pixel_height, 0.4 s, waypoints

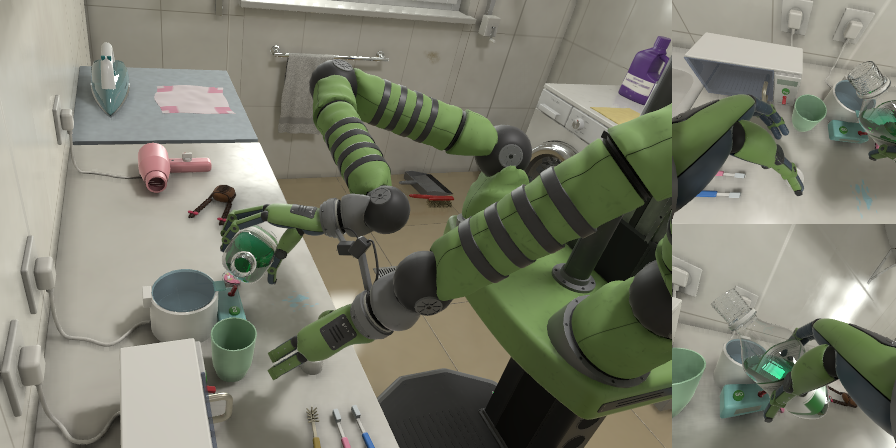R -57 589 717, -49 87 0, -86 -48 20, 83, tips 14 -5 146, 23 92 145, 6 93 145. L 48 610 566, -14 81 57, 76 -28 59, 73, tips 15 3 145, 23 -85 144, 6 -85 143. Camera 704, 8 56 82, 99 -15 0

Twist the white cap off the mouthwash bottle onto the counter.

R252261110513500499485t500520503i499475497m500488498 L294348104510460464501t500500500i500500500m500499500
